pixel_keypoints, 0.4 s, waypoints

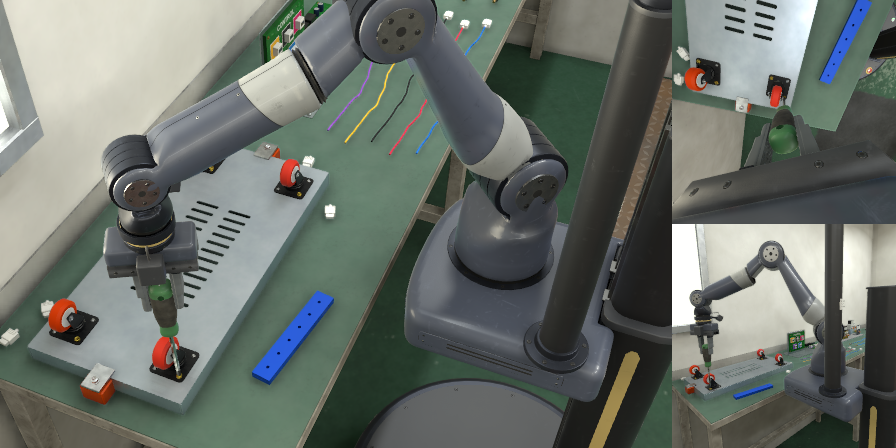R -231 100 1137, 0 71 70, 99 -8 9, 31. Base. Camera 1049, 0 -71 -70

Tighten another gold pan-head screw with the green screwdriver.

R315517500320599512337624489
